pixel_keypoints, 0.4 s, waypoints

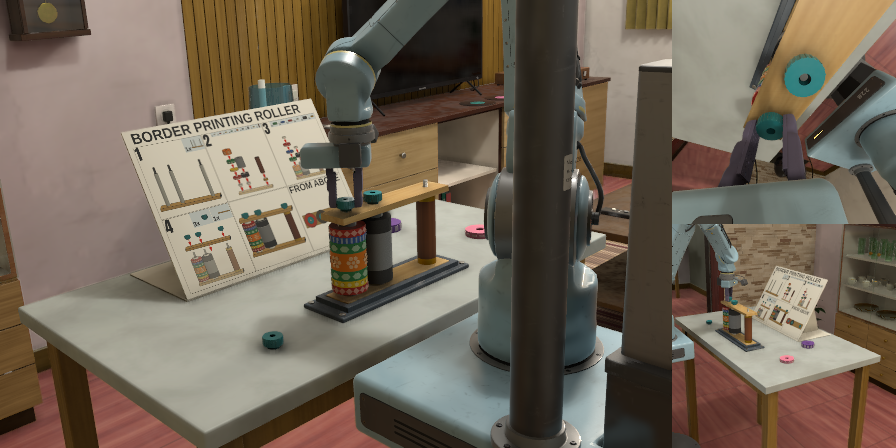R 28 -39 1180, 5 96 29, 99 -2 -12, 27. Base. Camera 489, -5 -95 -30

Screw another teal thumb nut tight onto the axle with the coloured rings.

R510348491506461503520468481 B500500500
